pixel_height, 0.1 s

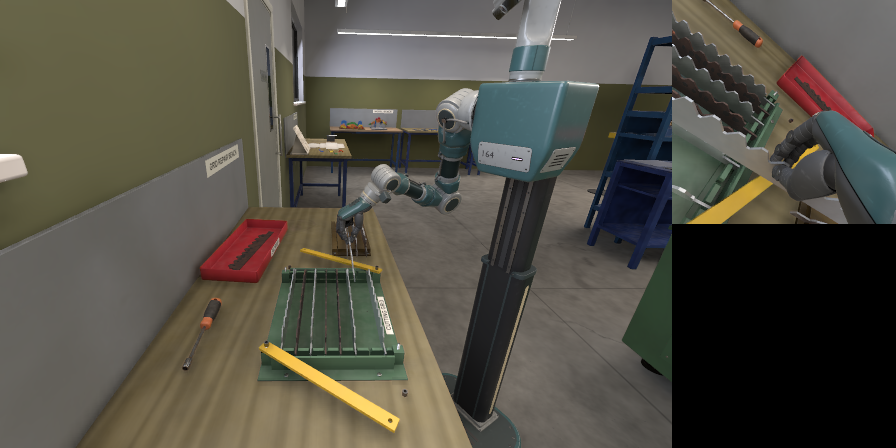R 51 419 901, 0 100 1, -100 0 -5, 0, tips 15 42 123, 24 53 125, 6 52 125, -10 43 56, -22 42 51. Base. Camera 553, 1 38 93, 100 -2 0

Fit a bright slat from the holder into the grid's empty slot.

R352247134500500500501t508544467i493474485m497475483r500499500l501499501 B500500500
